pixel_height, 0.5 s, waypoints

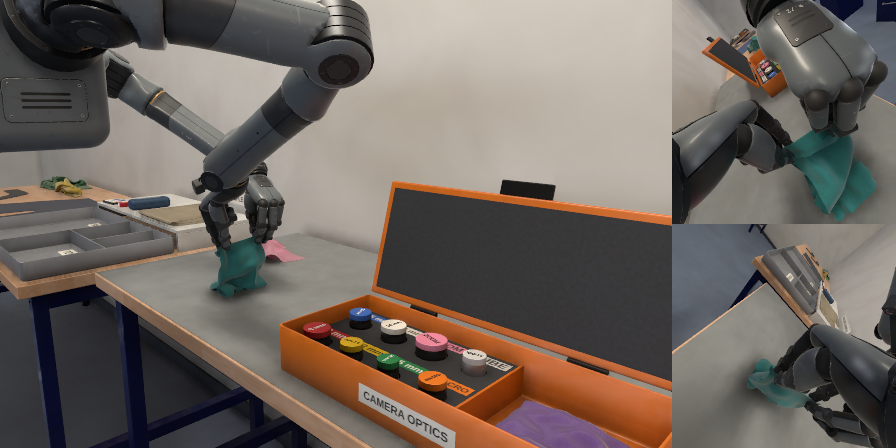R -236 272 1082, 14 98 12, -65 0 76, 0, tips 16 39 125, 24 51 125, 6 49 125, -14 43 57. L -168 274 1136, -6 100 -6, -64 1 77, 0, tips 17 -36 124, 24 -53 125, 6 -49 125, -14 -43 56. Camera 397, 0 21 98, 100 0 0

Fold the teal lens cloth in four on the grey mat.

R236262092500500500500t502518493i499490496m500491495r500499500 L273255091500500500500t502481492i499510496m500510495r500500500
